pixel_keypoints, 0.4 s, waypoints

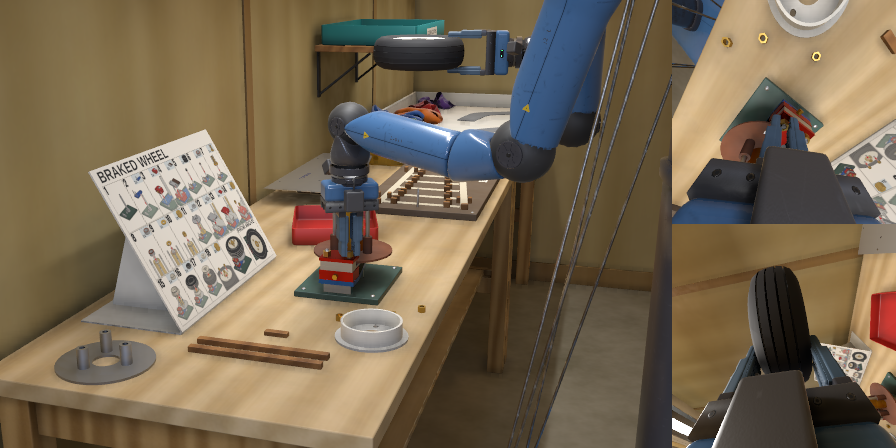R 264 -387 1904, -99 -4 16, 1 96 28, 68. L 24 43 1512, 0 96 27, -98 6 -20, 12. Camera 556, -1 -96 -28

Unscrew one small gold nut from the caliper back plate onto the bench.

R669243500617215500615267499 L512437500500536499525533501
